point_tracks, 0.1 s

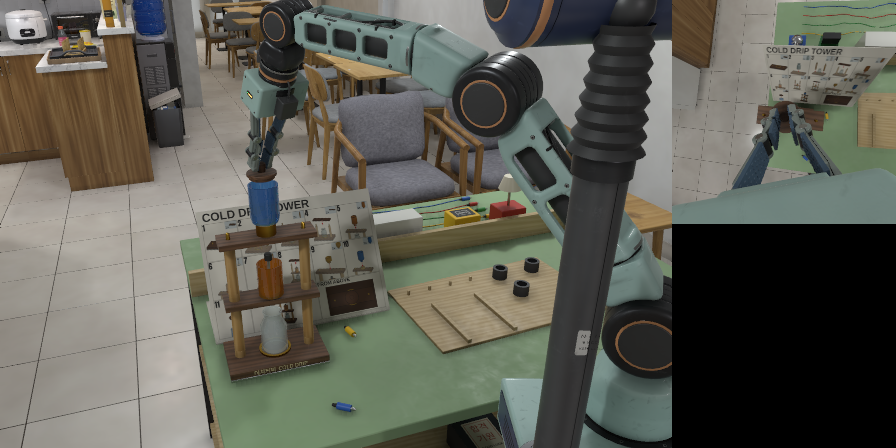R -140 -123 1124, -24 68 70, 80 -27 54, 16. Base. Camera 805, -2 -91 -41
0: (270.4, 104.7, 1.040)
1: (251.5, 159.2, 1.114)
2: (268.2, 155.0, 1.134)
base: (0.000, 0.000, 0.000)

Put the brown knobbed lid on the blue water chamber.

0: (270.6, 107.4, 1.042)
1: (253.7, 161.2, 1.118)
2: (266.5, 158.0, 1.133)
